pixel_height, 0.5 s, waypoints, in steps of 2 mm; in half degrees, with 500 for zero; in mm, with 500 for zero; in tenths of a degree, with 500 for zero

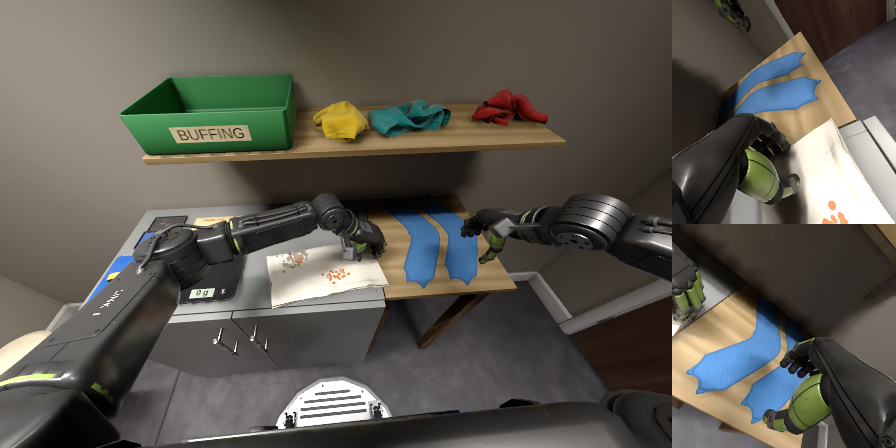R 329 430 317, -2 100 0, -8 0 100, 61, tips 15 9 125, 21 85 125, 4 85 125, -13 85 121, -27 88 109. L 87 541 360, 0 100 1, -97 0 -26, 34, tips 15 -24 124, 21 -72 126, 4 -74 125, -12 -75 122, -27 -77 109. Base. Camera 1381, 0 74 67, 100 0 0

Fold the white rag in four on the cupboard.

R474244475500500500499t500500500m500500500r500500500l500500500 L367257414501505500506t500505500i500498500m500499500r500499500l500500500 B500500500
